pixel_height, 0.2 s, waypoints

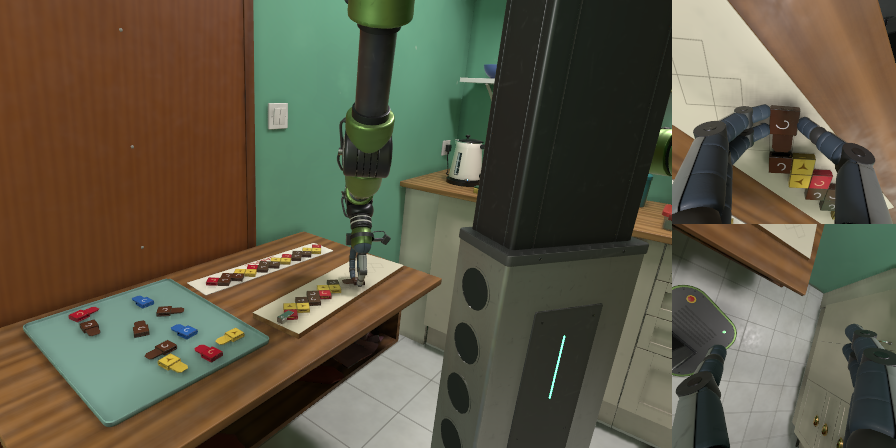R 411 326 982, -17 83 53, 26 -48 84, 126, tips 0 -75 146, 12 74 147, -12 74 147. L 88 532 1138, 0 100 0, 15 0 -99, 28, tips 0 23 145, 12 -23 147, -12 -22 147. Base. Camera 570, 1 31 95, 100 -5 0

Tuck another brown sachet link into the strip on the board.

R501232244i500500500m500500500 L354279032500500500485t500495499i500504499m500504499 B500500500
